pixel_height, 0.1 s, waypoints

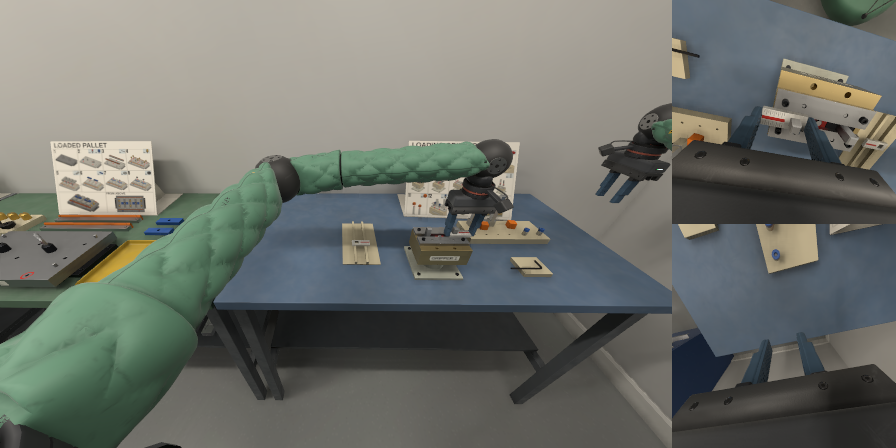R 831 334 606, 0 100 0, 1 0 100, 36. L 349 391 505, 0 100 0, -100 0 1, 59. Base. Camera 519, 0 58 81, 100 1 0

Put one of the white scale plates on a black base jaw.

R608195184500501500500 L459230128500501500509 B500501500
